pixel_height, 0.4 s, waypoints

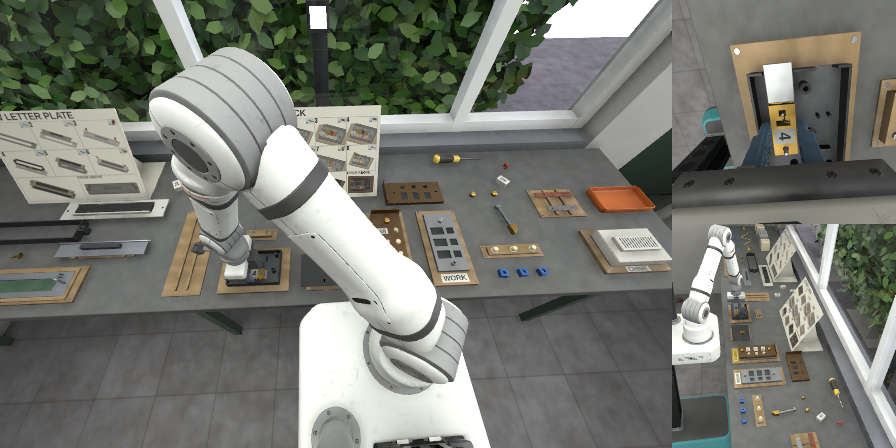R -247 703 287, -1 100 1, -4 -1 100, 29. Base. Camera 742, 0 84 54, 100 0 0

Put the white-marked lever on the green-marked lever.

R249271042500500500515
